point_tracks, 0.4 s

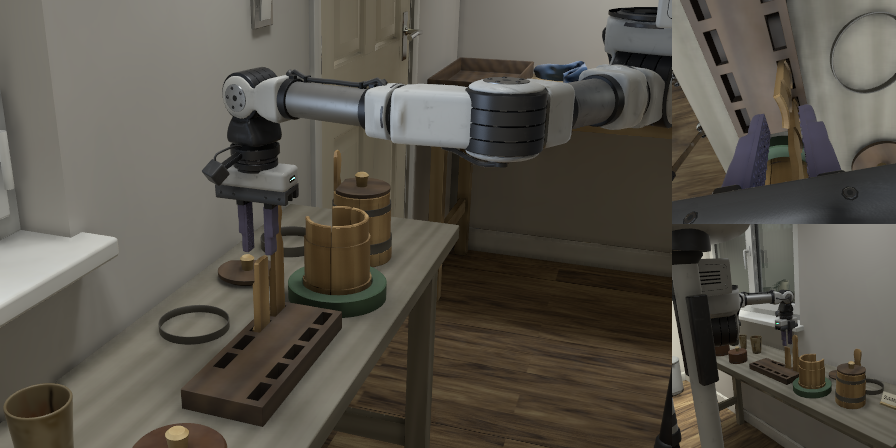R -112 29 1201, 1 93 36, -93 -12 35, 26. Base. Camera 613, 0 -94 -35
0: (254.9, 164.7, 1.159)
1: (272.6, 245.1, 1.193)
2: (244.7, 241.0, 1.209)
base: (0.000, 0.000, 0.000)

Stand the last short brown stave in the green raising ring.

0: (256.0, 171.6, 1.163)
1: (272.9, 251.7, 1.198)
2: (244.9, 247.5, 1.213)
